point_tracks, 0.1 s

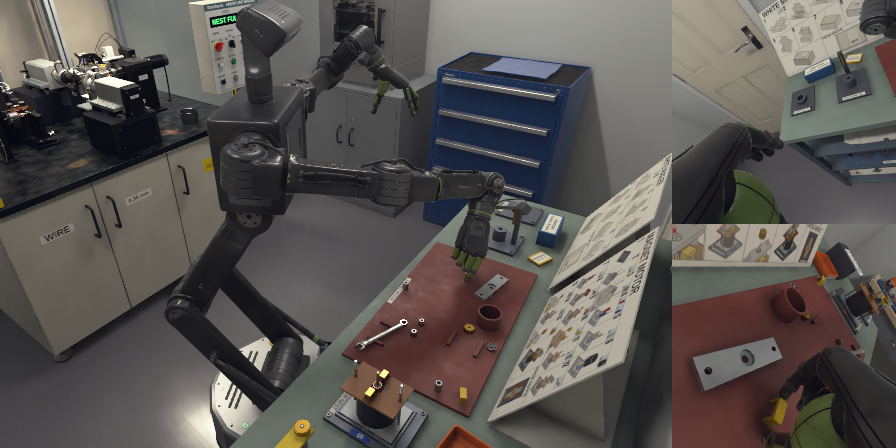R 336 119 1204, -16 81 56, -25 52 -82, 20, tips 15 23 125, 15 71 125, 6 44 74, -10 40 66, -21 39 59. L 172 -338 1414, 1 85 53, -99 -7 13, 96, tips 15 12 123, 21 -106 124, 4 -106 125, -13 -107 122, -28 -104 102. Base. Camera 775, -1 -85 -53
0: (482.6, 232.2, 1.136)
1: (467.1, 265.3, 1.220)
2: (466.7, 274.7, 1.187)
3: (0.015, 0.023, 0.125)
4: (0.015, 0.071, 0.125)
5: (0.006, 0.044, 0.074)
6: (-0.010, 0.040, 0.066)
7: (-0.021, 0.039, 0.059)
10: (395.0, 69.0, 1.350)
11: (373.2, 109.2, 1.422)
12: (412.2, 110.7, 1.407)
13: (0.015, 0.012, 0.123)
14: (0.021, -0.106, 0.124)
15: (0.004, -0.106, 0.125)
16: (-0.013, -0.107, 0.122)
17: (-0.028, -0.104, 0.102)
base: (0.000, 0.000, 0.000)

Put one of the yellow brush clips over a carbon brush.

0: (482.5, 232.3, 1.136)
1: (467.0, 266.1, 1.218)
2: (466.7, 274.0, 1.190)
3: (0.015, 0.030, 0.125)
4: (0.015, 0.065, 0.125)
6: (-0.010, 0.040, 0.065)
7: (-0.021, 0.040, 0.059)
10: (394.9, 69.1, 1.350)
11: (373.3, 109.2, 1.422)
12: (412.2, 110.7, 1.406)
